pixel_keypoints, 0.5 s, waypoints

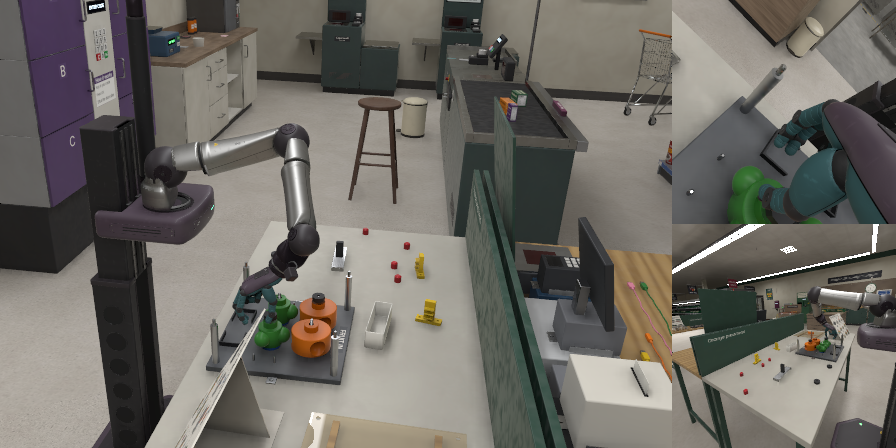R -197 232 1574, -3 91 40, -100 -1 -6, 41, tips 18 18 124, 23 74 125, 7 73 125, -10 41 66, -21 40 59. Base. Camera 964, 4 -91 -40

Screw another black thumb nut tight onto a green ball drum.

R417564521429627520408627521t496503500i500500500m500500500r500500500l499500499 B500500500
